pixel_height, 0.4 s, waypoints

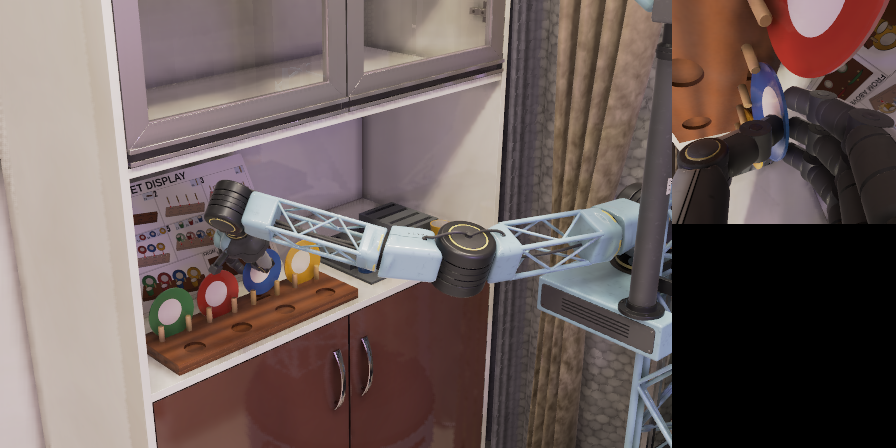R -198 840 1870, 7 72 69, -78 -39 48, 0, tips 0 -11 175, 30 7 177, 0 10 178, -30 8 177. Camera 970, 0 37 93, 100 1 0

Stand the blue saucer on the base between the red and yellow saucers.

R251263119499501499500t500520490i500492497m500485493r500491496
